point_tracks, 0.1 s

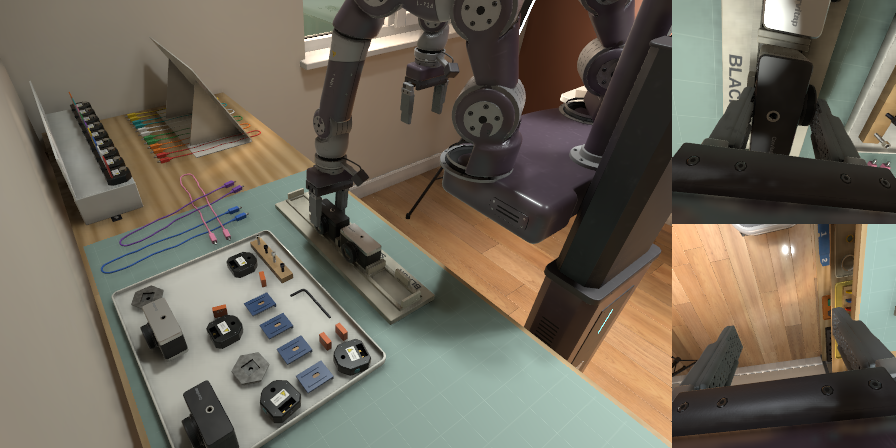R 214 -277 1057, 0 79 62, -82 35 -45, 94. L -19 -19 986, -5 84 54, -82 27 -50, 58. Base. Camera 657, 0 -79 -62
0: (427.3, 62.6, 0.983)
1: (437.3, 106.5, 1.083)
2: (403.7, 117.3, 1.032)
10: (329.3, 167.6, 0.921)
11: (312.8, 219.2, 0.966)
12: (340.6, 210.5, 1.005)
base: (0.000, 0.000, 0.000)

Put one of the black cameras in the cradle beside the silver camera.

0: (427.5, 62.6, 0.983)
1: (437.4, 106.5, 1.083)
2: (403.8, 117.3, 1.032)
10: (329.3, 168.6, 0.922)
11: (314.6, 219.6, 0.969)
12: (338.9, 211.9, 1.004)
